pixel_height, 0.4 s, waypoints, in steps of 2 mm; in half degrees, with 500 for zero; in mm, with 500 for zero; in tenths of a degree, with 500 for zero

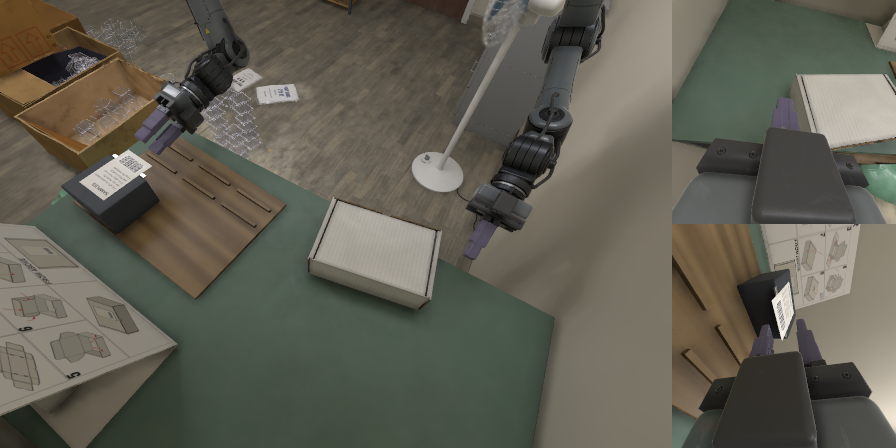R -361 512 498, -54 26 -80, -15 -97 -21, 36. L 295 505 256, -48 47 -74, -84 0 54, 0. Base. Camera 1457, 7 85 52, 100 -8 0

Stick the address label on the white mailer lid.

R136156466 L470251476500500500500
